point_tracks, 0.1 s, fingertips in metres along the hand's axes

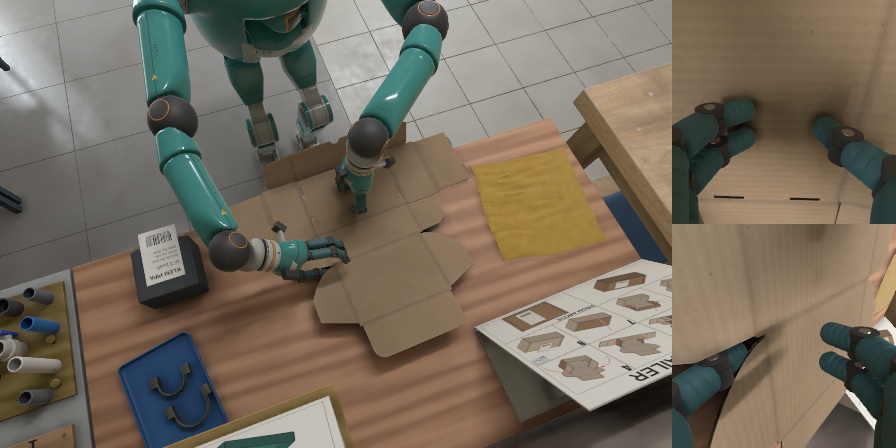R -8 84 850, 75 16 64, 59 -60 -54, 51, tips 0 -35 146, 12 33 147, -12 33 146. L 32 -63 931, -11 38 92, 34 88 -32, 40, tips 0 29 145, 12 -28 146, -12 -28 147. Base. Camera 1646, 1 -36 -93
0: (283.6, 257.0, 0.773)
1: (321.5, 271.9, 0.869)
2: (341.2, 253.4, 0.831)
3 thumb: (0.000, -0.035, 0.146)
4 index: (0.012, 0.033, 0.147)
5 middle: (-0.012, 0.033, 0.146)
10: (357.2, 169.7, 0.820)
11: (353.5, 207.0, 0.921)
12: (344.5, 184.4, 0.940)
13 thumb: (0.000, 0.029, 0.145)
14 index: (0.012, -0.028, 0.146)
15 middle: (-0.012, -0.028, 0.147)
base: (0.000, 0.000, 0.000)

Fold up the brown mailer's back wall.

0: (284.2, 256.8, 0.774)
1: (324.3, 269.9, 0.865)
2: (339.5, 255.2, 0.835)
3 thumb: (0.000, -0.033, 0.145)
4 index: (0.012, 0.028, 0.147)
5 middle: (-0.012, 0.028, 0.146)
10: (357.3, 172.4, 0.830)
11: (353.4, 208.5, 0.932)
12: (344.5, 186.1, 0.951)
13 thumb: (0.000, 0.029, 0.146)
14 index: (0.012, -0.027, 0.148)
15 middle: (-0.012, -0.029, 0.147)
